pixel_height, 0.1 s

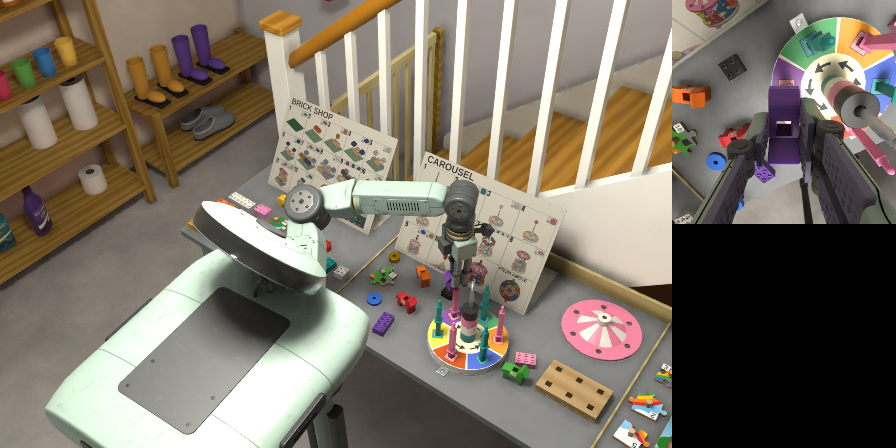R 216 1267 1188, 2 100 3, 32 3 -95, 23. Base. Camera 1448, -4 67 74, 100 6 0

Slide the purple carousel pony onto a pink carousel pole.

R456278164500500500490
